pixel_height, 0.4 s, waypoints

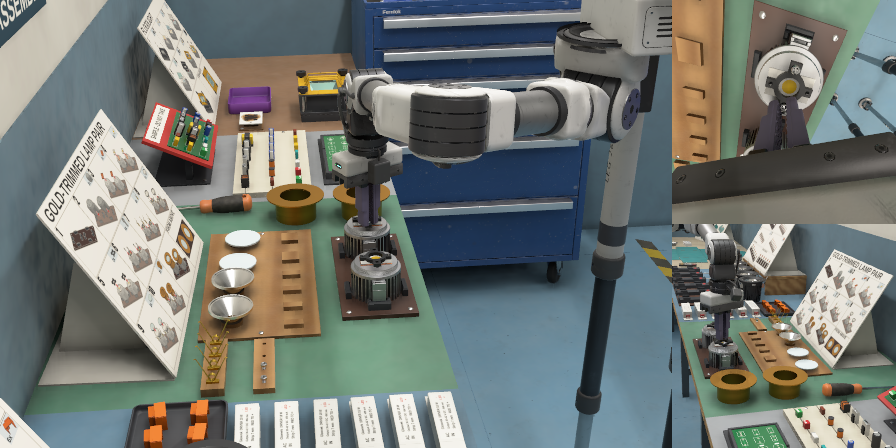R 39 654 1388, 0 100 0, 85 0 53, 8. Base. Camera 741, -1 43 90, 100 2 0

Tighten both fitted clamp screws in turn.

R367221078500512499492 B500500500
